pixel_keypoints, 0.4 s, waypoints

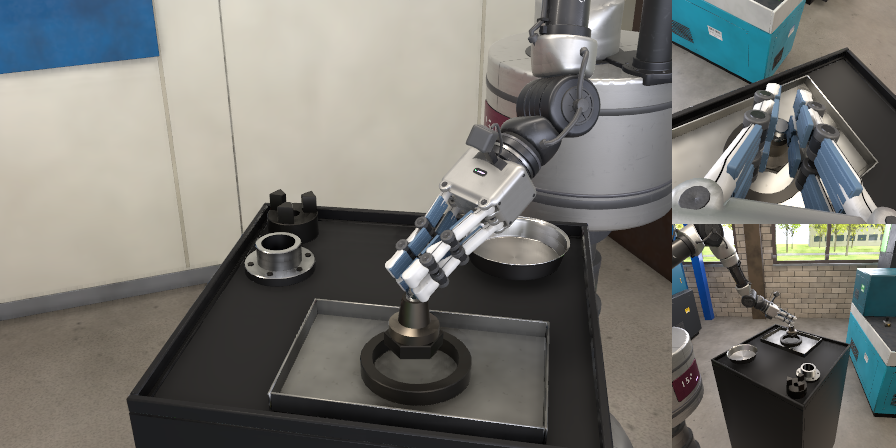R 87 52 890, -66 73 -18, -59 -35 73, 15. Camera 1587, -4 -89 -45

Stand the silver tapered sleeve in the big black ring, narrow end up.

R645487519585608526574597513
